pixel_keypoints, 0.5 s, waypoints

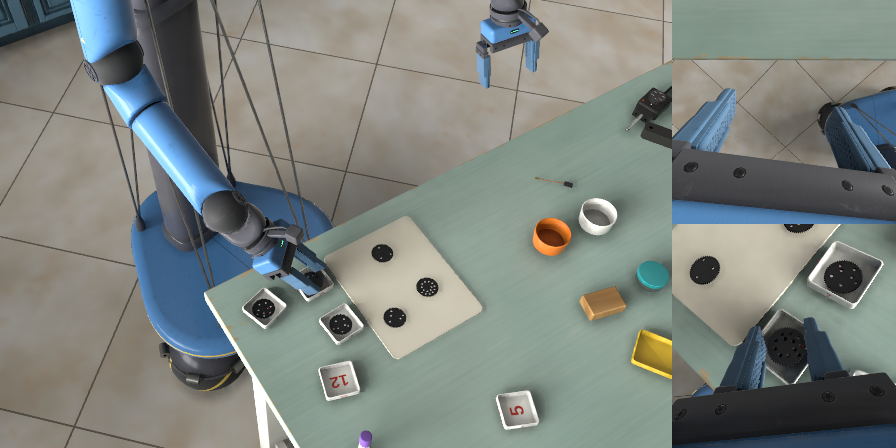R -42 97 1532, 66 53 53, -20 80 -56, 41. L 346 -306 1676, 14 71 69, -93 34 -16, 94. Base. Camera 1342, 3 -57 -82

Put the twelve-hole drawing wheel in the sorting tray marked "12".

R440546455490586453480624454 L670194500 B500500500
